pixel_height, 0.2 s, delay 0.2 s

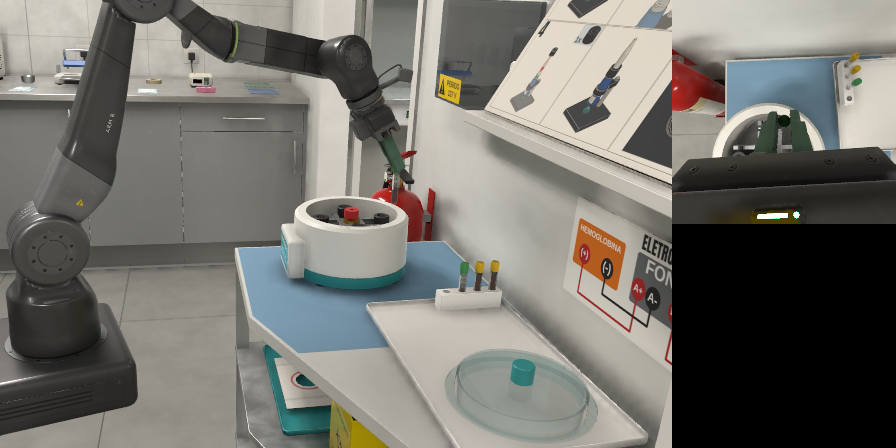R 130 298 1255, 49 87 12, 26 -1 -96, 14. Base. Camera 532, 2 32 95, 100 -5 0

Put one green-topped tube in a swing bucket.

R383169210501493501495 B500500500
